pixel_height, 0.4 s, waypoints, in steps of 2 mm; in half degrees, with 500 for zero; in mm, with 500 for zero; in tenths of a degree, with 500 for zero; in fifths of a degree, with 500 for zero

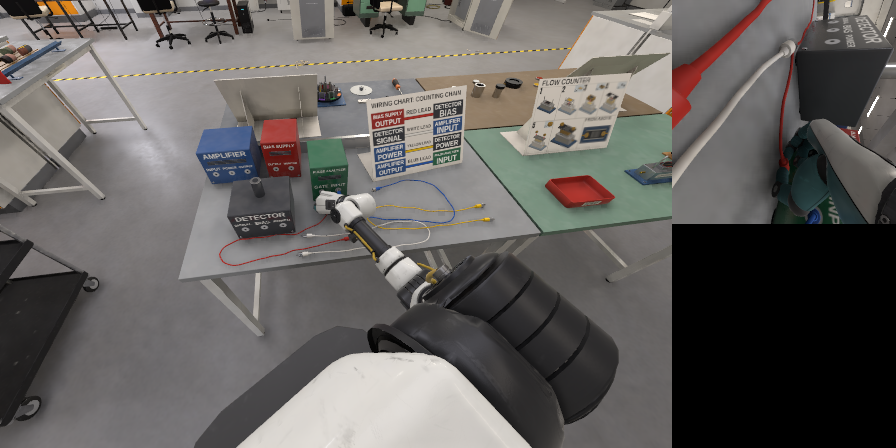R -32 674 613, 0 67 74, -100 0 0, 3, tips 17 33 107, 18 58 108, 6 43 74, -10 40 65, -21 39 59. Base. Head -38 52. Camera 1536, 0 79 61, 100 0 0

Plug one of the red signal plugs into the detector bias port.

R327204431500500500498t501509496i502491495m500500497r500500497l501500497 B499500500
